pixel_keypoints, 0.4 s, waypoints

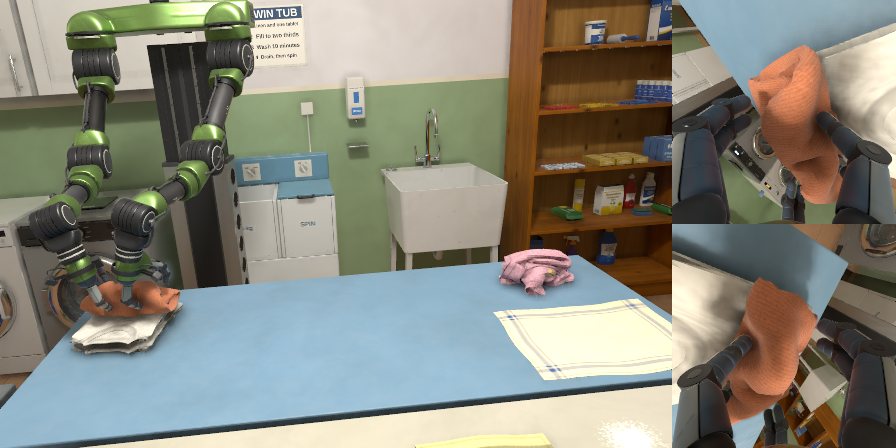R -598 178 1232, 7 61 79, -47 -67 57, 72, tips 0 -45 146, 12 44 147, -12 44 147. L -476 172 1226, 7 61 79, -48 72 -51, 72, tips 0 45 145, 12 -44 147, -12 -44 147. Base. Camera 1458, -6 -95 -31

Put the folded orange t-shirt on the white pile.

R250552512273623490267576513t500486500i500513500m500513500 L299549513297621490332572512t500513500i500487500m500487500 B500500500
